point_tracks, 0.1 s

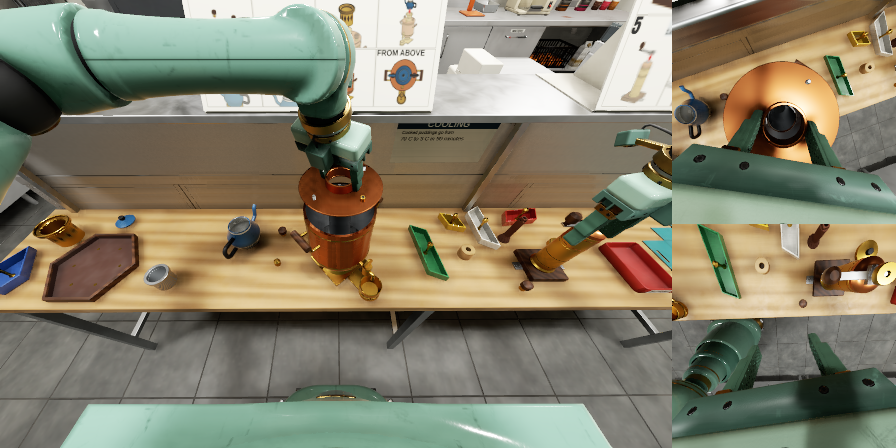R 451 17 393, 1 63 77, 98 -16 12, 66. L 8 -87 421, 16 41 90, 85 41 -33, 59. Base. Head 0 52. Camera 600, 0 -62 -78
0: (671.1, 178.9, 0.300)
1: (571.0, 236.7, 0.388)
2: (612.5, 228.7, 0.398)
10: (327.5, 125.6, 0.313)
11: (358.0, 183.8, 0.408)
12: (321.9, 169.7, 0.435)
base: (0.000, 0.000, 0.000)
head: (-0.001, 0.901)

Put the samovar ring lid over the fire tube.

0: (671.2, 178.9, 0.300)
1: (571.1, 236.8, 0.387)
2: (612.6, 228.7, 0.398)
10: (327.0, 128.2, 0.316)
11: (354.9, 184.5, 0.412)
12: (323.9, 172.2, 0.435)
